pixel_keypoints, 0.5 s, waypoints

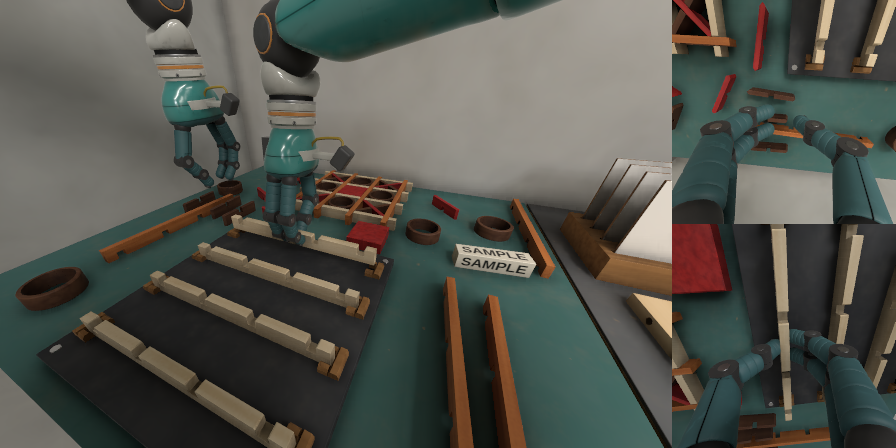R -59 11 362, -3 90 43, -40 38 -83, 3, tips 0 -10 144, 12 10 146, -12 10 146. L -217 -89 429, 2 83 56, -40 52 -75, 20, tips 0 19 145, 12 -18 147, -12 -18 147. Base. Head 10 30. Camera 1059, 0 -87 -50

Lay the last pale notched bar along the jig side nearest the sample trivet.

R458398513464513506457522517t500529482i500475487m500475487 L356314500370432495389418505t500500499i500500500m500500500 B500500500
